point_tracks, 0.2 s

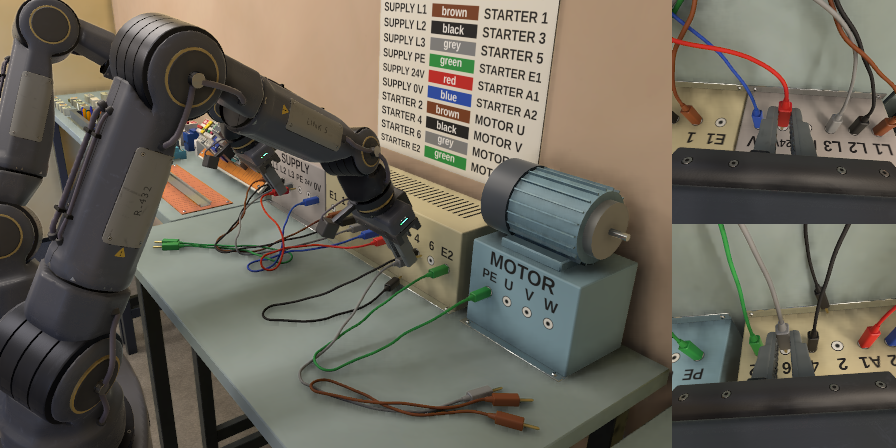R 112 52 989, 42 69 59, -56 -32 77, 12. L -122 -78 1278, 43 69 57, -53 -32 79, 12. Base. Camera 526, 0 -92 -39
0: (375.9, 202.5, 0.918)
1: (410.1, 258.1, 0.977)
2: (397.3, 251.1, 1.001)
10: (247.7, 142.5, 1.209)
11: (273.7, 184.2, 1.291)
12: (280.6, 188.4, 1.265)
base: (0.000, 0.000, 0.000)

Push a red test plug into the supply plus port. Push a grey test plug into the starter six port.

0: (380.1, 208.5, 0.925)
1: (411.4, 261.8, 0.989)
2: (403.5, 257.4, 1.004)
10: (258.6, 148.5, 1.224)
11: (284.0, 189.6, 1.303)
12: (288.8, 192.3, 1.288)
